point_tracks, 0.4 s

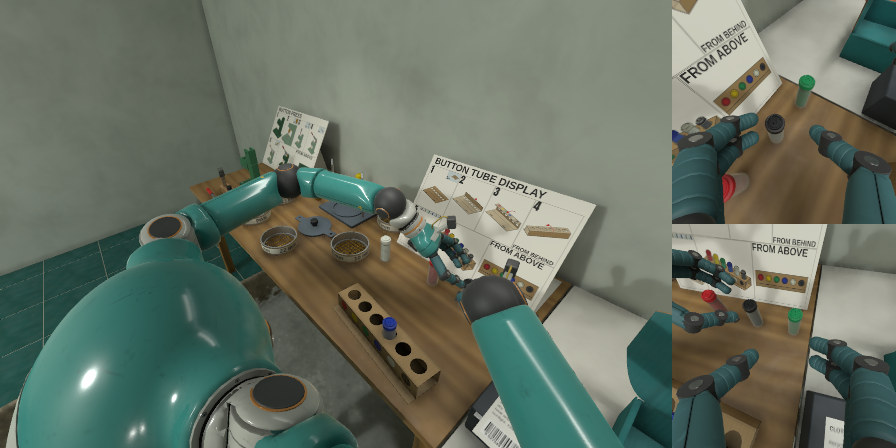R 299 166 584, 45 28 85, 81 29 -52, 55, tips 0 -37 145, 12 36 147, -12 36 147. L 290 110 727, 73 67 16, -35 56 -75, 56, tips 0 37 145, 12 -36 146, -12 -36 147. Base. Camera 646, -6 -82 -57
0: (492.8, 307.8, 0.482)
1: (472.8, 302.6, 0.603)
2: (515.7, 319.9, 0.564)
3: (0.000, -0.037, 0.145)
4: (0.012, 0.036, 0.147)
5: (-0.012, 0.036, 0.147)
10: (423.8, 236.2, 0.707)
11: (457.7, 281.3, 0.698)
12: (459.3, 259.6, 0.755)
13: (0.000, 0.037, 0.145)
14: (0.012, -0.036, 0.146)
15: (-0.012, -0.036, 0.147)
base: (0.000, 0.000, 0.000)

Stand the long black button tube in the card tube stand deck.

0: (492.7, 307.9, 0.482)
1: (472.7, 302.5, 0.603)
2: (515.6, 319.9, 0.564)
4: (0.012, 0.035, 0.147)
10: (427.5, 234.7, 0.712)
11: (462.0, 279.0, 0.703)
12: (462.7, 257.3, 0.760)
